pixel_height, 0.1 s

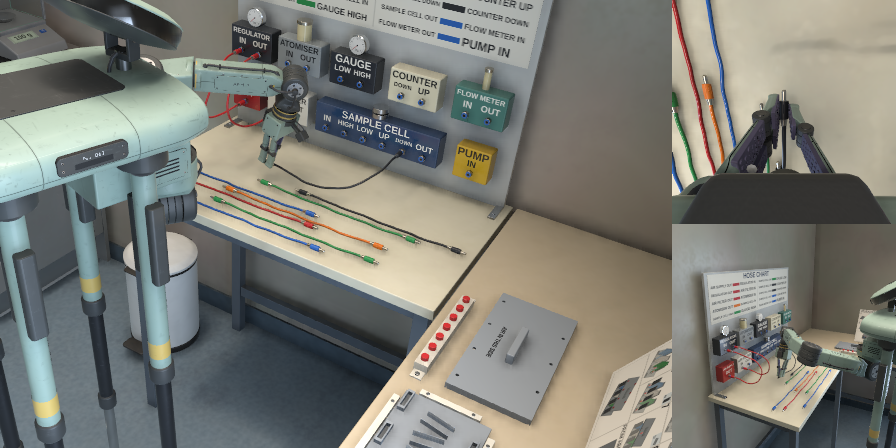R -109 922 1733, -24 96 17, 58 0 82, 11. Base. Camera 984, 4 54 84, 100 -8 0

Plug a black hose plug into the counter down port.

R278150087500516500489 B500500500
